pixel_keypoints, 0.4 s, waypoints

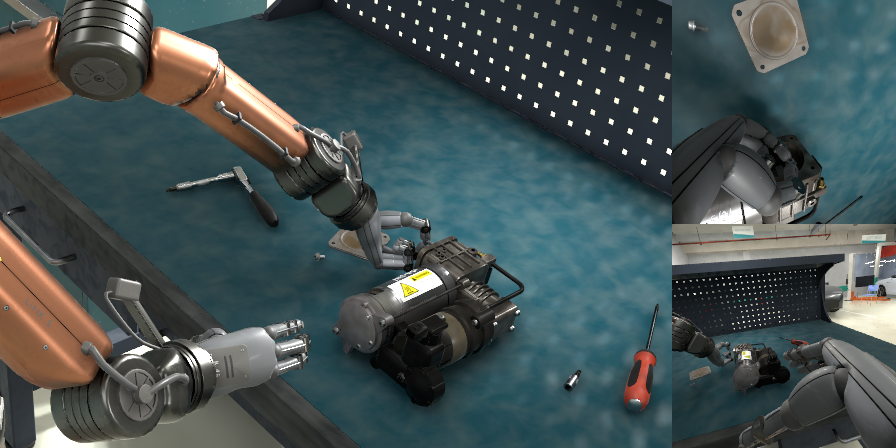R -87 111 1103, -3 -4 100, 99 -11 2, 81, tips 13 -10 103, 18 89 104, 3 90 105, -11 90 102. L 122 28 1469, 97 15 19, 24 -77 -60, 2, tips 14 -26 90, 16 -45 92, 6 -37 59, -8 -35 52. Camera 874, 9 -84 -54

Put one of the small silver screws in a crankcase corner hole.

R404695500 L506509501595522502591537500t500499499i500501499m500500500r500500500
